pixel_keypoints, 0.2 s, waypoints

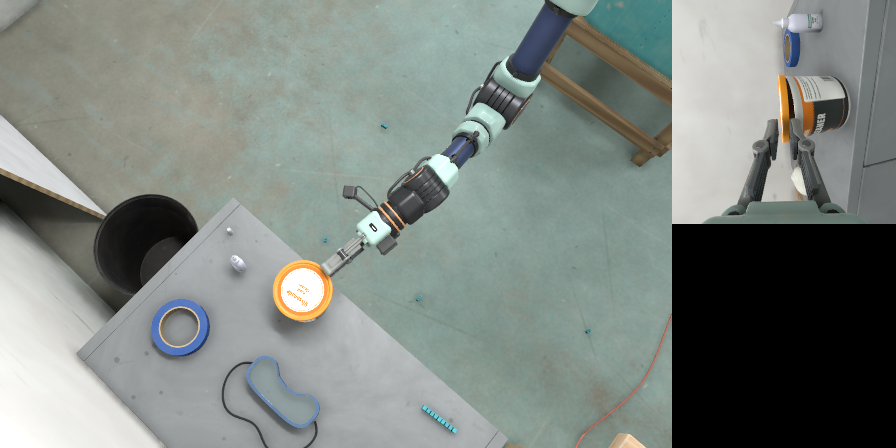R -9 82 1151, -77 64 3, 17 17 97, 15. Base. Camera 1230, 0 -30 -95

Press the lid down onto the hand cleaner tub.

R542503501493561501496564501 B500500500
